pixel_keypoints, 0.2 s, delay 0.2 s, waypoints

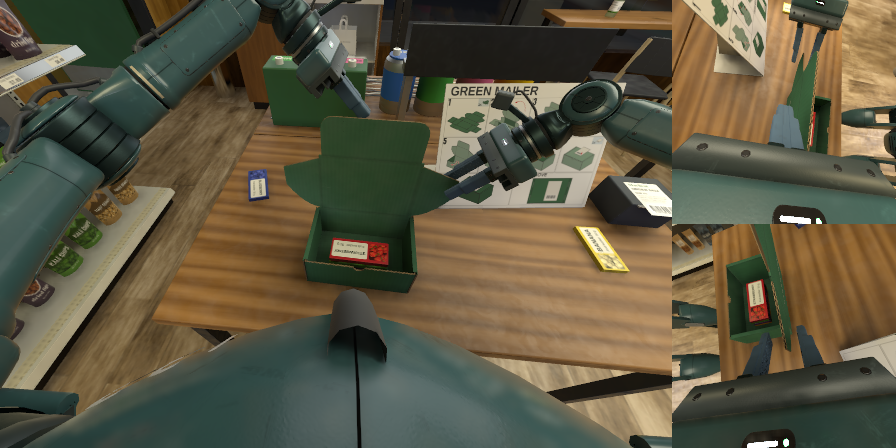R 220 -75 493, -67 42 61, 13 -74 66, 36. L 45 -197 447, 66 56 50, -15 75 -64, 0. Base. Head 3 50. Camera 514, 0 -64 -77

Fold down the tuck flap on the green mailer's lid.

R679386506613450522610434491 L525257496566352493566341500 B500500500 E499495
